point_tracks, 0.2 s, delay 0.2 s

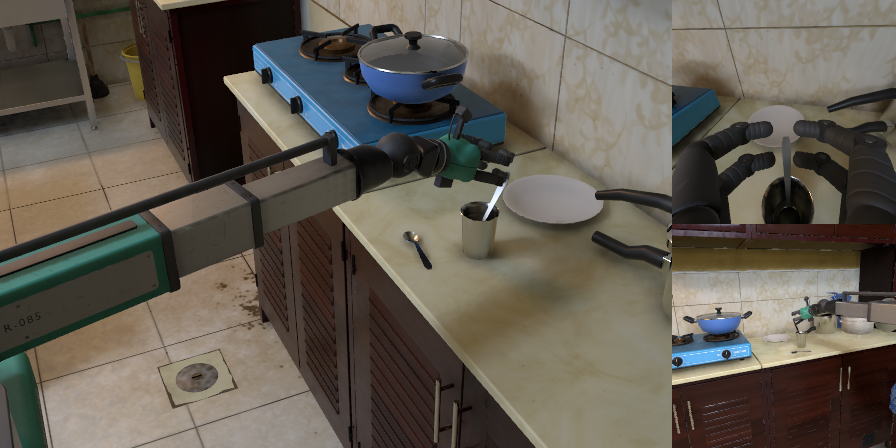R 287 -116 1473, 77 -2 64, 59 40 -70, 19, tips 18 -18 130, 18 17 131, -18 17 130, -18 -17 131. Camera 871, -4 -85 -53
0: (449.5, 156.6, 1.397)
1: (487.4, 154.8, 1.487)
2: (503.2, 162.4, 1.459)
3: (0.018, -0.018, 0.130)
4: (0.018, 0.017, 0.131)
5: (-0.018, 0.017, 0.130)
6: (-0.018, -0.017, 0.131)

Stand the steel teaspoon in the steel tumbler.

0: (448.7, 157.3, 1.397)
1: (486.3, 155.9, 1.488)
2: (502.5, 163.2, 1.459)
4: (0.018, 0.018, 0.131)
5: (-0.018, 0.018, 0.130)
6: (-0.018, -0.018, 0.131)
